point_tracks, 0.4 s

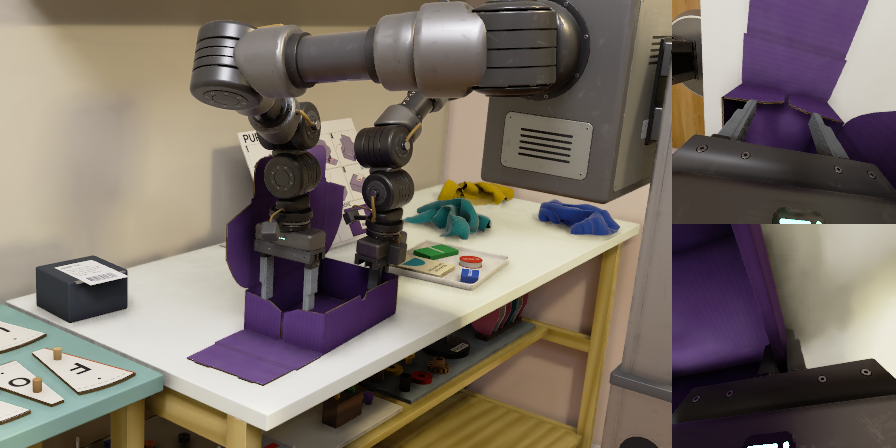R 75 135 1676, -9 95 31, 54 -22 81, 9. L -81 121 1488, -5 97 25, -84 -18 51, 74. Camera 1390, 6 -96 -26
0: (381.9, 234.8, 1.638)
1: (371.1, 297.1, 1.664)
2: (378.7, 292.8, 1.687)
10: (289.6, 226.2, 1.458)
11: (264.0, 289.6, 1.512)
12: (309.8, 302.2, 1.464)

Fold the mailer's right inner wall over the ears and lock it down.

0: (379.0, 238.8, 1.638)
1: (370.7, 300.4, 1.670)
2: (378.2, 295.4, 1.692)
10: (288.8, 226.7, 1.459)
11: (263.5, 290.1, 1.513)
12: (309.2, 302.5, 1.465)
